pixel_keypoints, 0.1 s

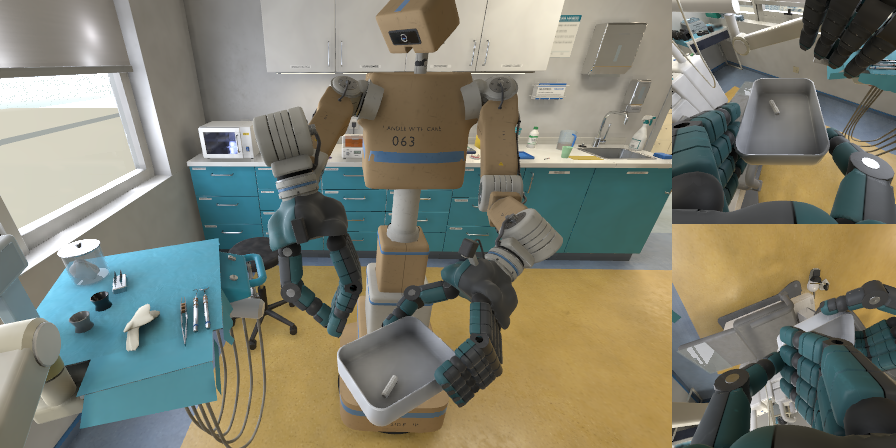R -7 129 493, 25 96 14, 97 -24 -9, 0, tips 0 -12 181, 43 5 184, 14 5 184, -14 5 184, -43 5 184. L 141 199 515, -73 67 -13, -49 -37 79, 114, tips 0 69 181, 43 -71 184, 14 -71 184, -14 -71 184, -43 -71 184. Camera 490, 0 -89 -45

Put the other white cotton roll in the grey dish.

R501534481515650470529646465t500507497i500497499m500497499r500497499l500497499 L635604500562647490614722513t500478501i500508501m500507501r500507501l500508501
